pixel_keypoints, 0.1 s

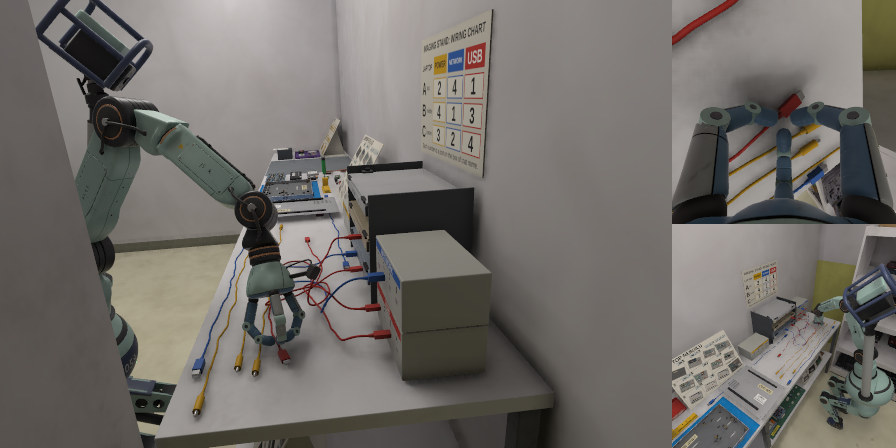R -102 219 737, 21 96 -19, -69 1 -72, 17, tips 0 -16 132, 14 8 132, -15 8 132. Base. Camera 448, -6 -95 -31

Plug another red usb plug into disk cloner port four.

R432585500451677496437683503t500503498i495498497m505497497 B500500500
